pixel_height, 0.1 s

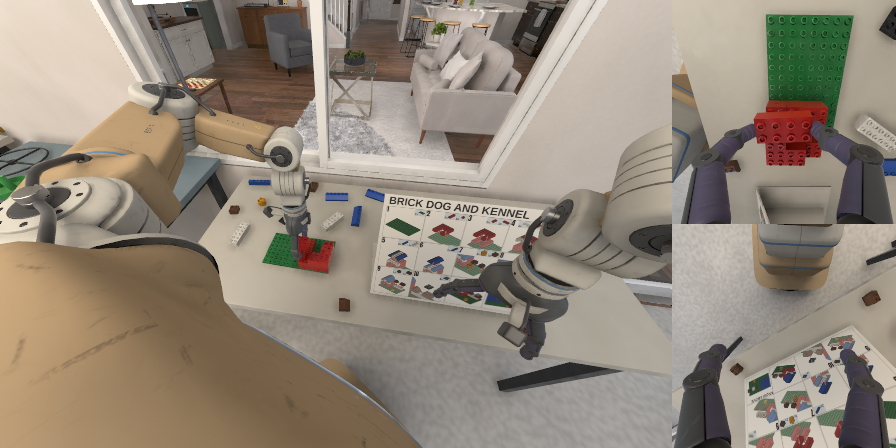R 247 397 133, 0 100 0, -74 0 67, 126, tips 0 -74 146, 0 74 147. L -103 540 400, 0 100 0, 13 0 99, 57, tips 0 37 145, 0 -37 146. Base. Head 42 48. Camera 641, 0 75 67, 100 0 0

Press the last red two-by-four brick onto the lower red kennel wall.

R479319243500500500500 L303243097501506499485t500467489i500547481 B500500500 E499500
